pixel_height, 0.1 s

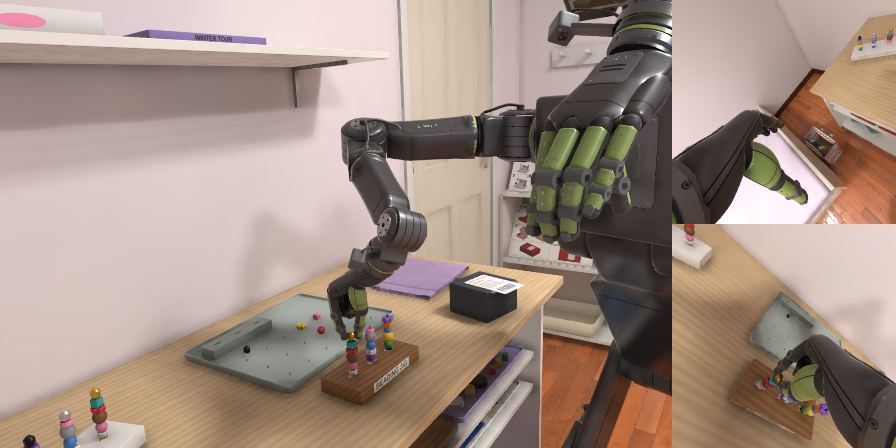R -2 397 872, -1 100 -1, -79 0 61, 0, tips 8 36 125, 23 55 126, 7 45 72, -10 41 64, -21 41 57. L 213 108 458, 0 100 0, 85 0 53, 96, tips 15 12 123, 21 -106 124, 4 -106 125, -13 -107 122, -28 -104 102. Base. Camera 511, -2 22 97, 100 7 0

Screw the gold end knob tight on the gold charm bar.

R349331113t507506498i495495497m500500500l500500500 L582211403 B500500500
